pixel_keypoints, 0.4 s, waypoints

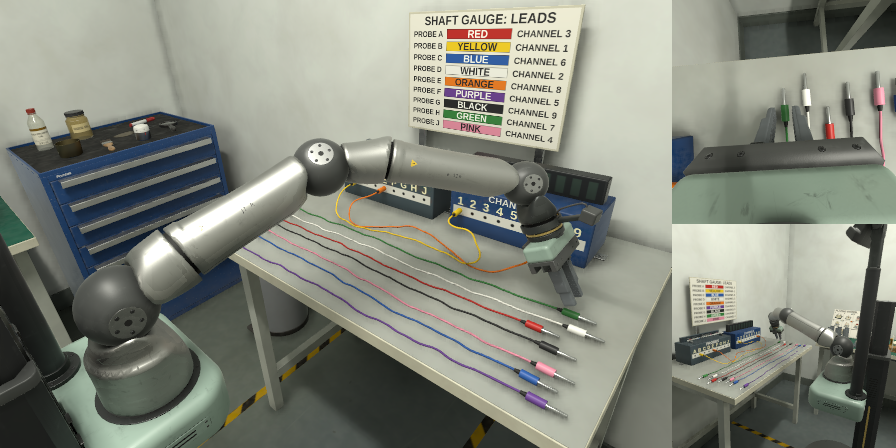R 428 129 768, 43 90 10, -69 39 -61, 22. Base. Camera 557, -7 -88 -47

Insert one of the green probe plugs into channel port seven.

R705539520734615519725634520 B500500500
